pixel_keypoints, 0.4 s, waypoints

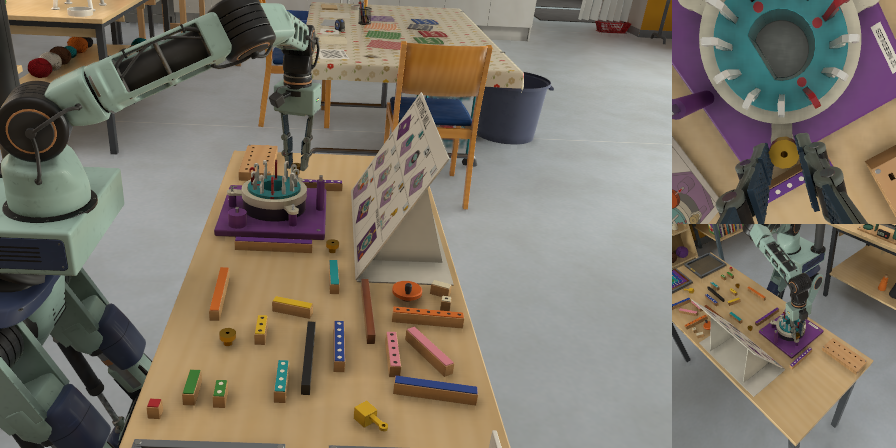R -93 -152 1551, -4 89 46, -96 -16 23, 25. Base. Camera 686, 4 -89 -46

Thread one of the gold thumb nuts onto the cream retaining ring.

R461336503467410503453407502 B500500500
